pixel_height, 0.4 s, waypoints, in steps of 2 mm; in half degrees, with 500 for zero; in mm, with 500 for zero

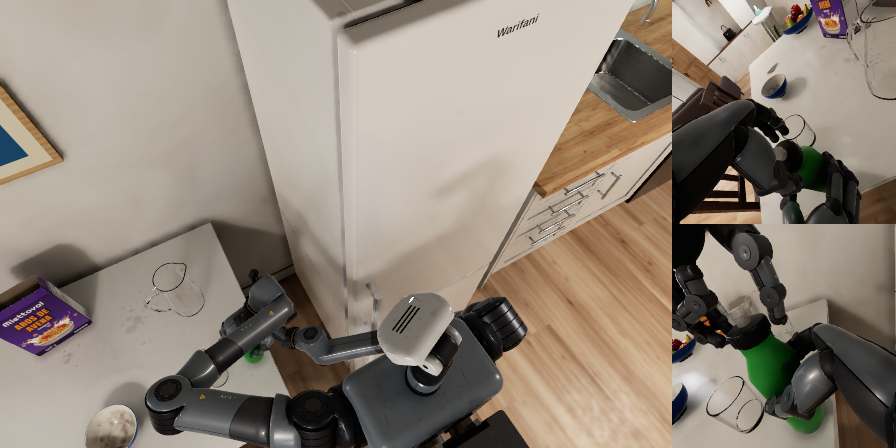R -316 1352 432, -81 46 -37, -42 -1 91, 60, tips 16 10 123, 27 85 125, 6 86 125, -16 82 121. L -322 1260 433, -2 100 -1, 85 2 52, 59, tips 17 -9 123, 27 -85 124, 6 -85 125, -13 -40 66. Camera 2217, -3 84 54, 100 4 0

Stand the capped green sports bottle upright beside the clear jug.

R249341433500500500485t504534493i498479498m500488499r500495499 L240331479500500499500t500499500i500500500m500499500r500500500
